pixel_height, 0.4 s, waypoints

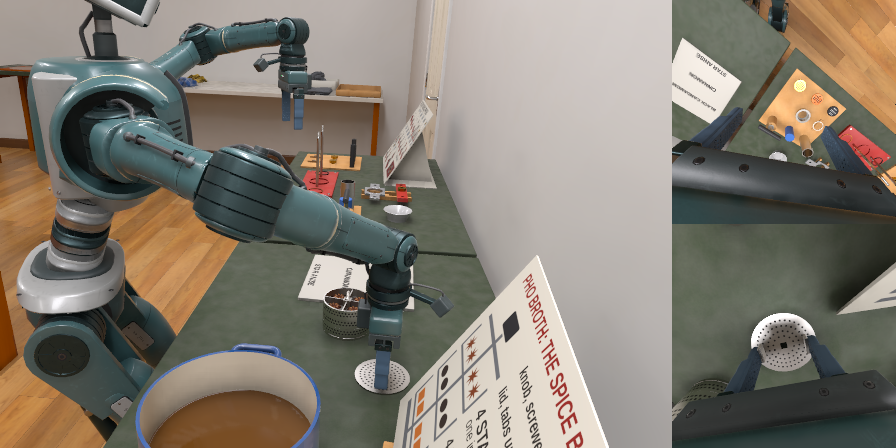R 97 511 699, 1 100 -1, -14 -1 -99, 63. L -101 220 1298, 0 100 0, -32 0 95, 110. Base. Camera 531, 2 36 93, 100 -4 0

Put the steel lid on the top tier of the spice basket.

R379333071500501500492 L291119310
